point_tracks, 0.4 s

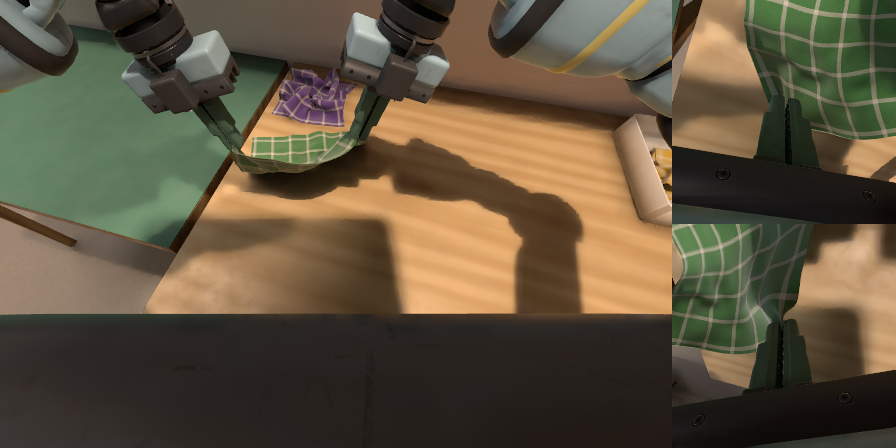R 35 -138 370, -30 51 81, 95 15 26, 2. L -154 -126 379, 24 51 83, 97 -14 -20, 2. Base. Head 0 62. Camera 1219, 0 -47 -88
0: (402.0, 37.8, 0.274)
1: (352.1, 126.2, 0.368)
2: (366.4, 130.1, 0.373)
10: (167.6, 52.2, 0.280)
11: (237.7, 136.3, 0.377)
12: (224.6, 139.4, 0.381)
base: (0.000, 0.000, 0.000)
head: (-0.001, 1.080)

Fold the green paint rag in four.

0: (439.3, -39.6, 0.223)
1: (371.8, 92.4, 0.307)
2: (386.8, 97.4, 0.312)
10: (142.4, -22.0, 0.228)
11: (231.8, 102.9, 0.314)
12: (217.9, 107.7, 0.319)
